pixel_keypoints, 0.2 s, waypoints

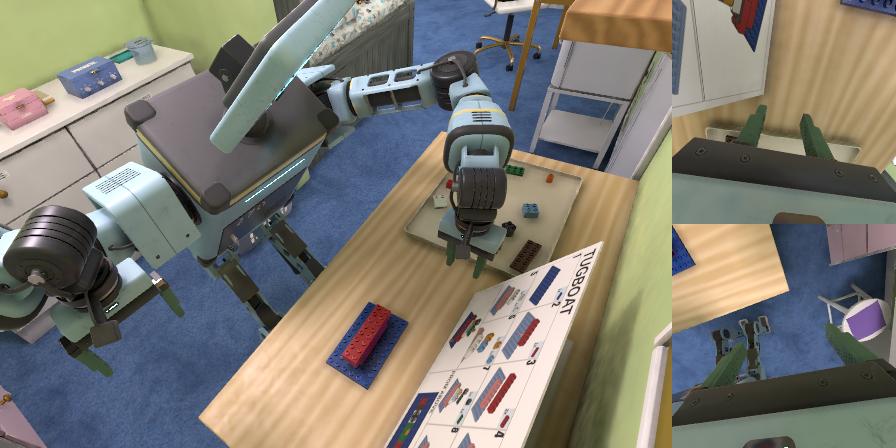R -291 170 572, 11 69 71, -66 59 -47, 110. L 264 85 787, 10 70 71, -77 -39 50, 48. Base. Camera 718, -11 -69 -71

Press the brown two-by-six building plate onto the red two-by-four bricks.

R263599500343622500266716499 L663487521636537519667558519 B500500500
